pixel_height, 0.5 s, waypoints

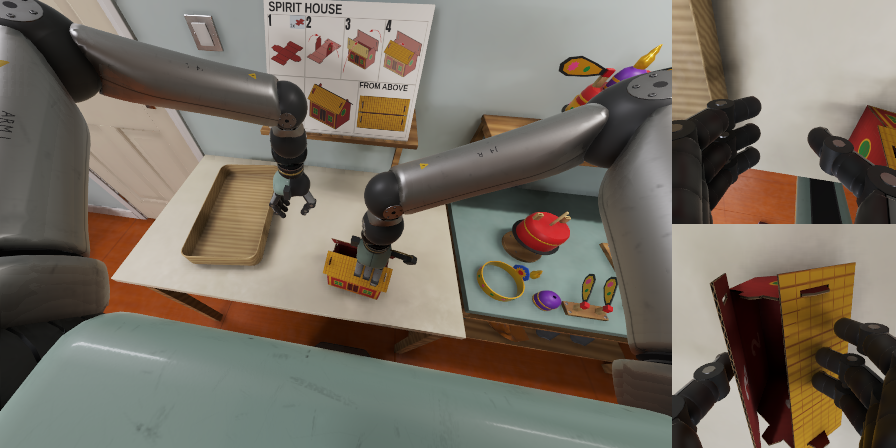R 95 574 271, 4 99 14, -31 15 -94, 60, tips 0 -45 145, 23 46 147, 0 32 146, -23 29 146. L -122 511 408, -10 99 0, 99 10 -13, 37, tips 0 28 145, 23 -26 146, 0 -26 147, -23 -26 146. Base. Camera 702, 0 82 57, 100 0 0

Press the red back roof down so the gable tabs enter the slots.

R368266117509500497496t500503500i500500500m500500500r500498500 L293208191500500500501t500500500i500500500m500500500r500500500 B500500500
